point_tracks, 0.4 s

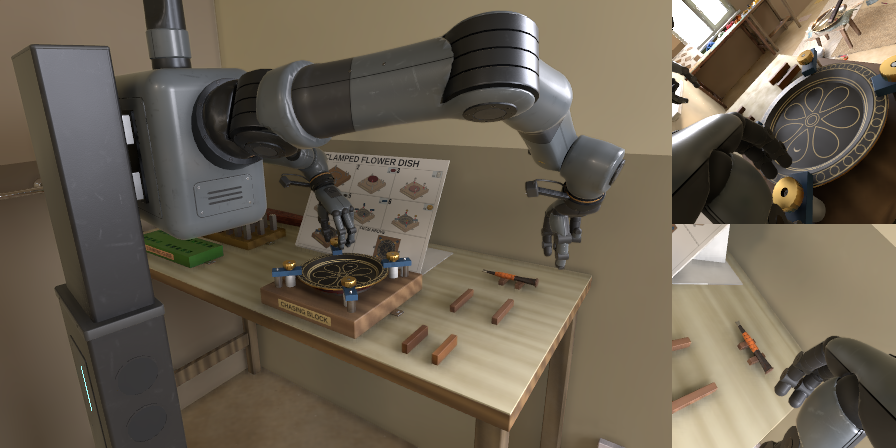R 425 60 854, 5 96 29, 24 -29 93, 44, tips 16 16 123, 26 77 124, 6 77 125, -13 40 66. L -1 39 1124, 9 95 28, -58 -18 79, 55, tips 17 -11 124, 27 -83 124, 6 -82 124, -13 -40 63. Base. Camera 469, -4 -95 -29
0: (561.6, 193.2, 0.819)
1: (559.3, 260.1, 0.824)
2: (552.0, 248.2, 0.884)
3: (0.016, 0.016, 0.123)
4: (0.026, 0.077, 0.124)
5: (0.006, 0.077, 0.125)
6: (-0.013, 0.040, 0.066)
10: (330.3, 192.4, 1.090)
11: (326.3, 235.5, 1.154)
12: (343.6, 241.7, 1.095)
13: (0.017, -0.011, 0.124)
14: (0.027, -0.083, 0.124)
15: (0.006, -0.082, 0.124)
16: (-0.013, -0.040, 0.063)
base: (0.000, 0.000, 0.000)

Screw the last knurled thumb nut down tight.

0: (561.6, 193.0, 0.819)
1: (559.3, 260.0, 0.824)
2: (552.1, 248.1, 0.883)
3: (0.016, 0.016, 0.124)
5: (0.006, 0.077, 0.124)
6: (-0.013, 0.041, 0.066)
10: (330.1, 193.2, 1.082)
11: (325.5, 236.4, 1.147)
12: (343.3, 243.0, 1.086)
13: (0.017, -0.010, 0.124)
14: (0.027, -0.084, 0.124)
15: (0.006, -0.084, 0.124)
16: (-0.013, -0.040, 0.067)
